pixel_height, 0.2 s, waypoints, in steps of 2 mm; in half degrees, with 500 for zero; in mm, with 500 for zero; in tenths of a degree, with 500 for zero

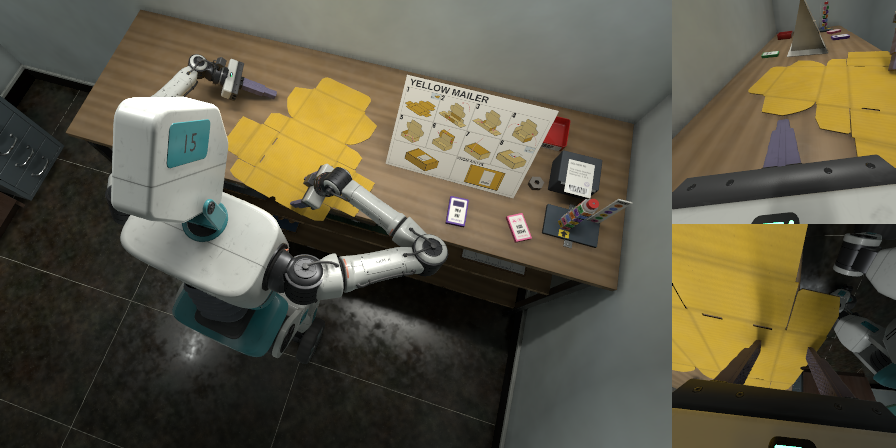R -157 1216 543, -48 84 26, -45 2 -89, 84. L -270 1212 919, 88 47 -9, -10 0 -99, 0. Base. Camera 2035, -4 94 33, 100 4 0

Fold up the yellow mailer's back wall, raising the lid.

R299193407506504496501 L276092411 B500500500
